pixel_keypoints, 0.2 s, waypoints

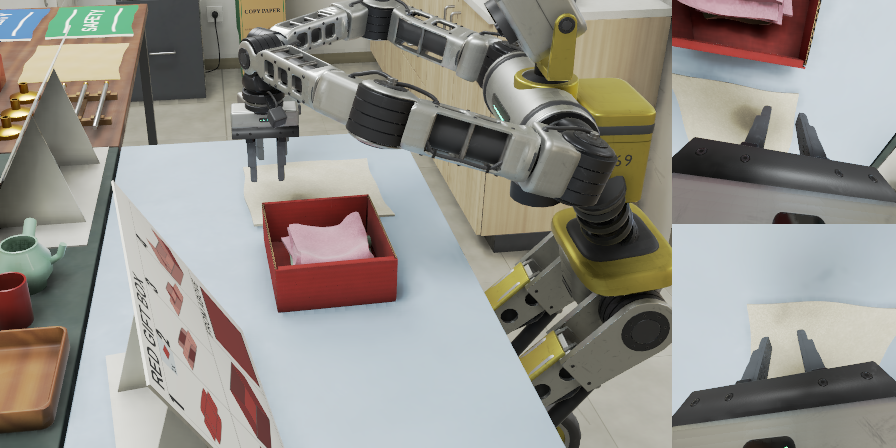R -125 -142 1708, 1 87 48, 91 -21 35, 37. L -117 -87 1508, 1 88 47, -100 5 -8, 35. Base. Camera 739, -1 -88 -48

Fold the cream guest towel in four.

R423300505413390506441385503 L426349515413447514444444516 B500500500
